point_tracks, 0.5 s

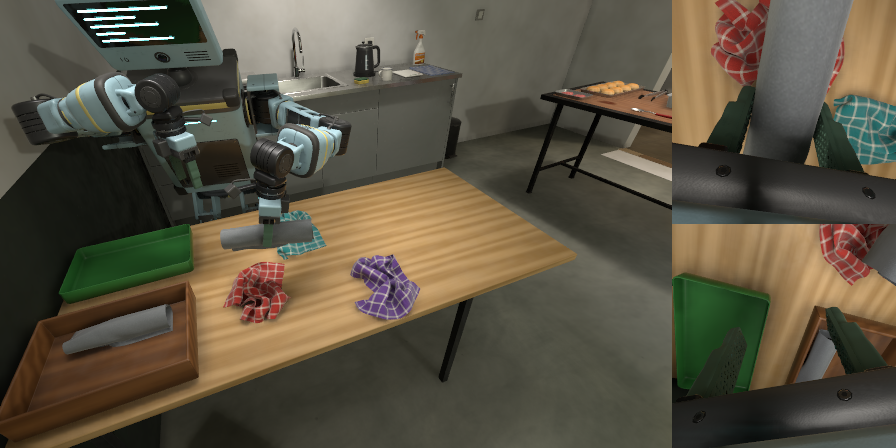R -374 -115 817, 5 81 59, 76 35 -55, 70. L -172 27 804, -17 81 56, -17 -58 79, 49. Base. Camera 681, -4 -81 -59
0: (171.4, 131.8, 0.747)
1: (179.0, 173.1, 0.842)
2: (197.1, 182.9, 0.793)
10: (269.1, 192.5, 0.737)
11: (266.3, 225.8, 0.832)
12: (266.4, 242.7, 0.777)
base: (0.000, 0.000, 0.000)

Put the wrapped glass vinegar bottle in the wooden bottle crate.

0: (171.4, 131.8, 0.747)
1: (179.0, 173.1, 0.842)
2: (197.1, 182.8, 0.793)
10: (269.0, 192.0, 0.737)
11: (266.2, 226.5, 0.827)
12: (266.2, 241.0, 0.780)
base: (0.000, 0.008, -0.056)
